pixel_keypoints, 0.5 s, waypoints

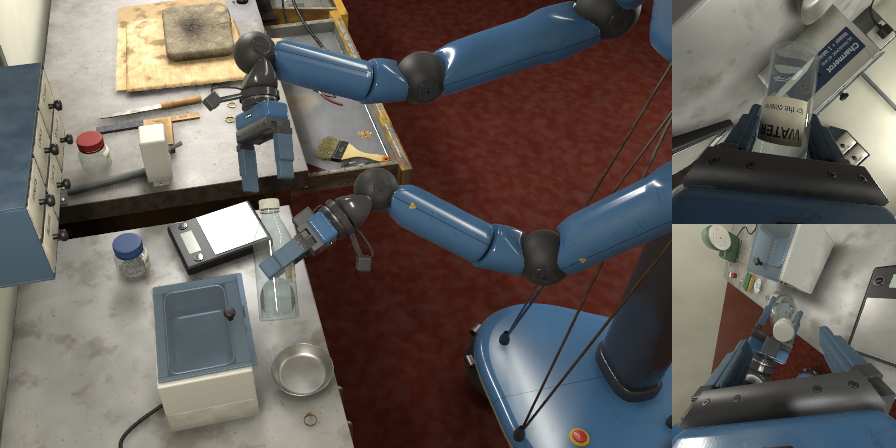R -117 -77 1229, 11 98 -14, -64 18 75, 94. L -109 76 1206, -79 60 -11, 3 -14 -99, 63. Camera 1854, 0 -72 -70

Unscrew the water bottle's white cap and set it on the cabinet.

R426346498450437500416457495 L491502500433564502436569498
